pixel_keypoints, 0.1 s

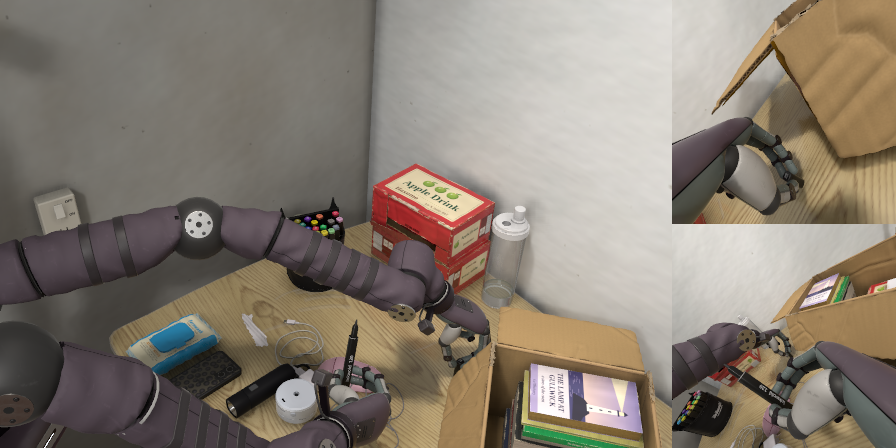R 18 241 1089, -23 -24 94, 96 10 26, 9, tips 15 30 140, 23 54 141, 6 54 140, -9 37 58, -23 36 52. L 235 262 1310, -1 81 58, -100 1 -3, 6, tips 15 -31 140, 23 -50 141, 6 -53 141, -9 -34 59, -22 -34 53. Camera 1016, 1 -81 -58

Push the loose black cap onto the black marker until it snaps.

R531782500505724501516726499t501513496i499493497m500494497r500499500l500499500 L629630496616699496626700496t502487496i499507498m500507497r500500500l499499499
